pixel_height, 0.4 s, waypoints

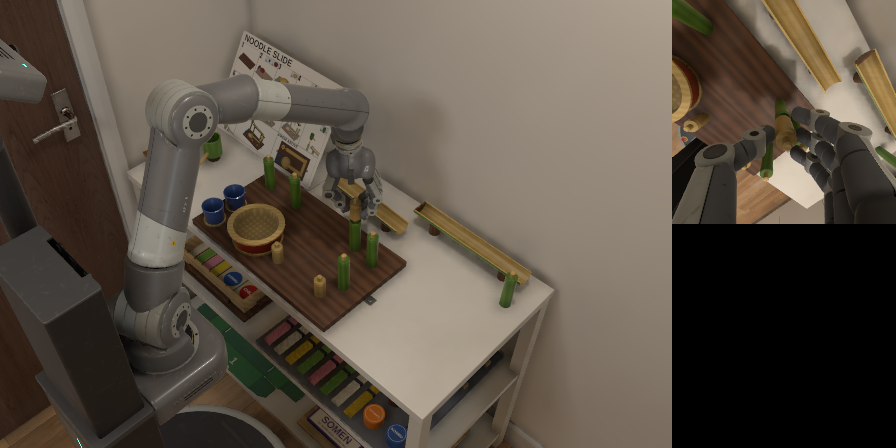R 42 1194 1239, 8 100 0, 100 -8 0, 24, tips 0 -23 176, 30 18 177, 0 24 178, -30 21 177. Base. Camera 1371, 0 71 70, 100 0 0

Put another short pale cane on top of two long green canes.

R354206166500500500485t500506499i500498500m500494499r500498500 B500500500
